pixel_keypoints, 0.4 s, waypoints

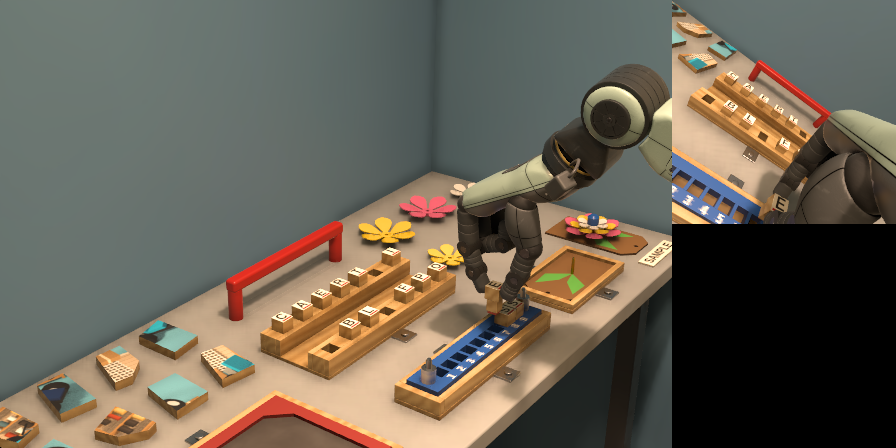R 180 65 1261, 0 91 42, -76 -27 59, 5, tips 19 39 148, 22 71 150, 8 54 76, -13 51 68. Camera 670, 0 -91 -41

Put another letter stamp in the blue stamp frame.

R665456504666605505652597503t501510497i501490497m500500500r500501500
